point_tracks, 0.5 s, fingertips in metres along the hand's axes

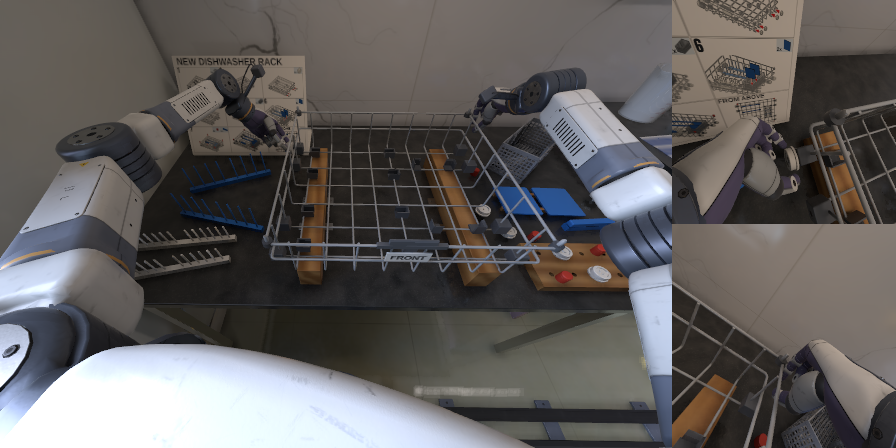R 397 -285 661, 0 34 94, 2 -94 34, 5, tips 15 32 124, 15 61 125, 6 43 74, -10 40 66, -22 39 60. L -152 -243 727, 63 73 26, -4 37 -93, 27, tips 15 -17 124, 15 -76 126, 6 -43 73, -10 -41 63, -22 -39 58. Base. Camera 512, 0 -62 -79
0: (503.0, 85.1, 0.548)
1: (475.2, 126.5, 0.657)
2: (473.6, 119.6, 0.665)
3 thumb: (0.015, 0.032, 0.124)
4 index: (0.015, 0.061, 0.125)
5 middle: (0.006, 0.043, 0.074)
6 ring: (-0.010, 0.040, 0.066)
7 little: (-0.022, 0.039, 0.060)
10: (259.3, 112.8, 0.695)
11: (284.8, 146.1, 0.705)
12: (288.4, 145.2, 0.749)
13 thumb: (0.015, -0.017, 0.124)
14 index: (0.015, -0.076, 0.126)
15 middle: (0.006, -0.043, 0.073)
16 ring: (-0.010, -0.041, 0.063)
17 little: (-0.022, -0.039, 0.058)
base: (0.000, 0.000, 0.000)

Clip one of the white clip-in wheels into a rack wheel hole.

0: (502.9, 85.1, 0.548)
1: (475.2, 126.5, 0.657)
2: (473.6, 119.6, 0.665)
4 index: (0.015, 0.062, 0.125)
10: (253.0, 112.3, 0.677)
11: (279.4, 146.4, 0.689)
12: (283.0, 145.5, 0.729)
13 thumb: (0.015, -0.022, 0.123)
14 index: (0.015, -0.071, 0.125)
15 middle: (0.006, -0.043, 0.075)
16 ring: (-0.010, -0.041, 0.065)
17 little: (-0.022, -0.039, 0.060)
